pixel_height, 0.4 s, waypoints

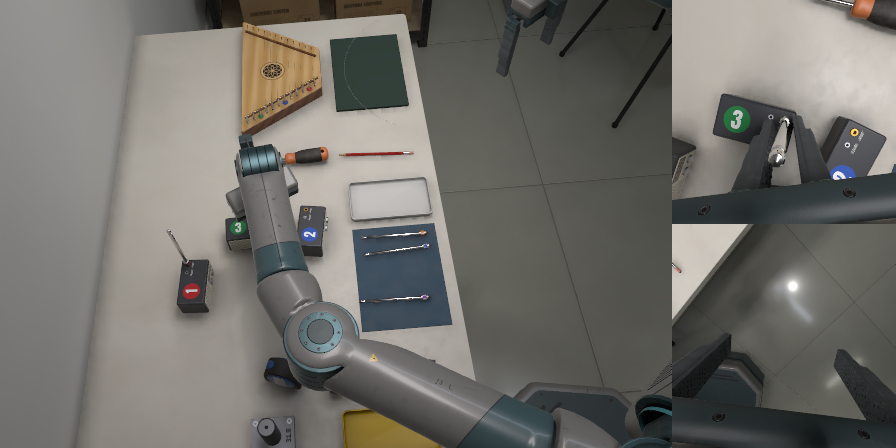R 362 914 945, 0 100 0, 77 0 64, 128. L -191 1060 640, -11 97 20, 87 -1 50, 22. Camera 1126, -4 86 51, 100 4 0

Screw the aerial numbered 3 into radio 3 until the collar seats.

R524052212500500500500 L266214072499449501500
